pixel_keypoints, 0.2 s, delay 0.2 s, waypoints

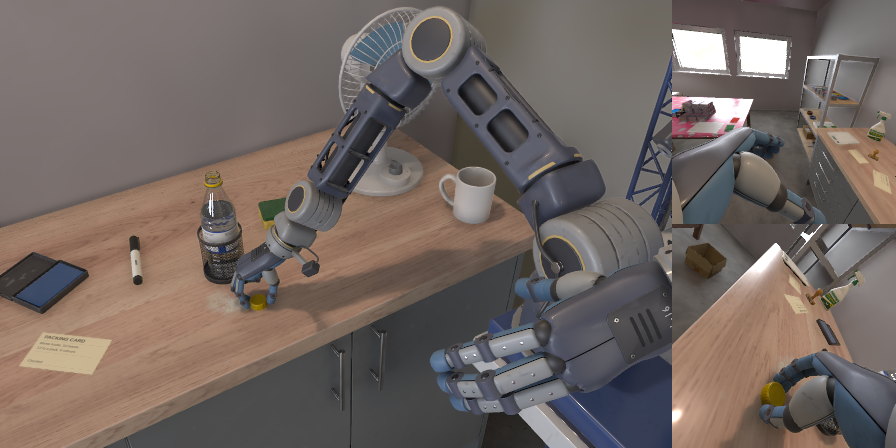R -140 135 1134, 0 80 60, -100 6 -7, 27, tips 13 19 105, 20 59 106, 5 58 106, -8 34 56. L 107 70 435, -56 16 81, 69 -46 57, 81, tips 13 10 103, 18 -89 104, 3 -89 105, -11 -90 102. Camera 798, -1 -80 -60

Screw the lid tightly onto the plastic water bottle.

R416532500430610499413611500t501510498i500496499m500497499r500500497 L823640499
